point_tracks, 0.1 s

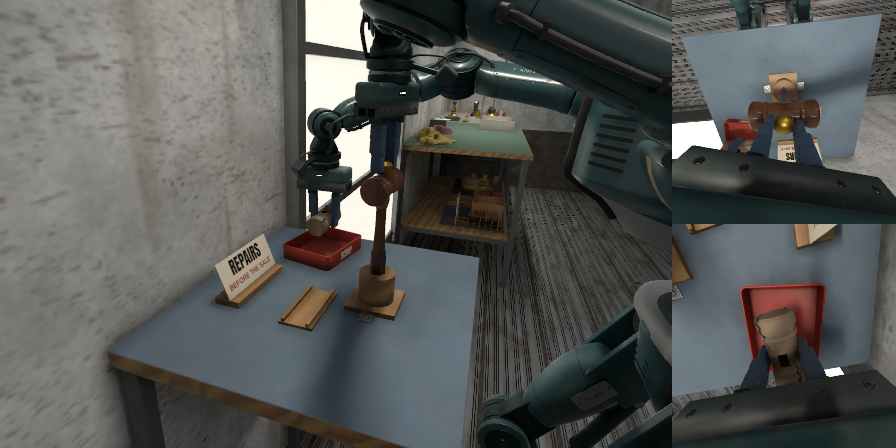R -25 -9 902, -1 93 36, -94 -13 33, 37. L 76 -97 645, -2 94 35, -63 26 -73, 27. Base. Camera 390, 2 -94 -35
0: (323.4, 165.8, 0.859)
1: (335.6, 220.7, 0.892)
2: (311.7, 217.3, 0.911)
10: (388.1, 81.8, 0.603)
11: (374.8, 163.9, 0.628)
12: (390.7, 159.5, 0.662)
base: (0.000, 0.000, 0.000)

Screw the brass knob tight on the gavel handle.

0: (323.4, 165.8, 0.859)
1: (327.7, 219.5, 0.898)
2: (319.4, 218.4, 0.905)
10: (388.7, 81.7, 0.603)
11: (372.8, 162.1, 0.639)
12: (392.8, 161.2, 0.651)
